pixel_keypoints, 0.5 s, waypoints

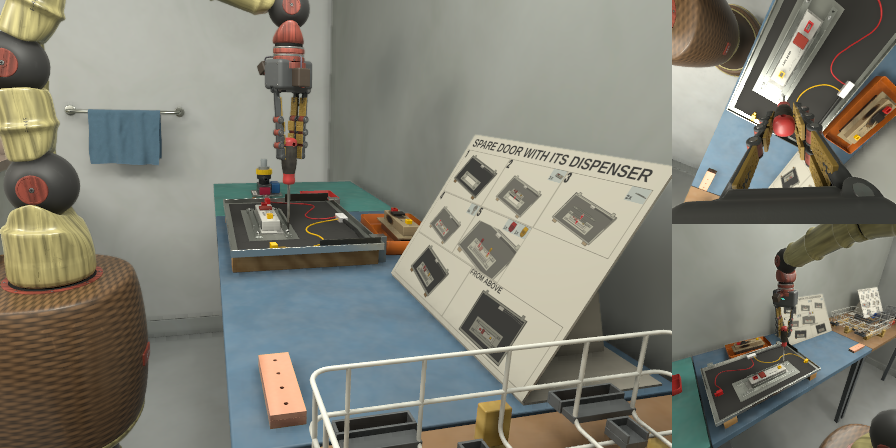R -100 -159 1055, -3 97 25, 67 -17 72, 30. Camera 301, 2 -97 -25

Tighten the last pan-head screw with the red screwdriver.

R451300500452388508450386491
